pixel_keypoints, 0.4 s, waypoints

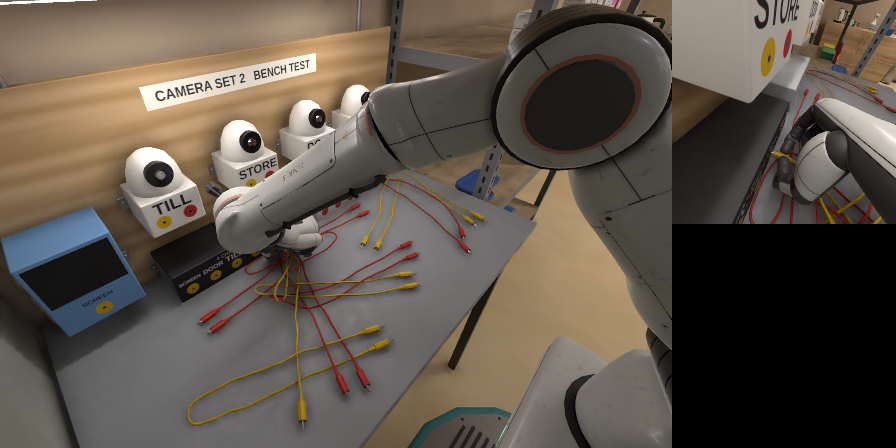R -134 58 772, -28 54 79, 70 -45 56, 0, tips 23 53 155, 26 78 158, 9 64 89, -14 61 79, -32 60 72. Base. Camera 1344, 0 -78 -63

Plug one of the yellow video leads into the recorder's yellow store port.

R446485500438533499444527498t505527484i506474482m500500500r500500500l501500500
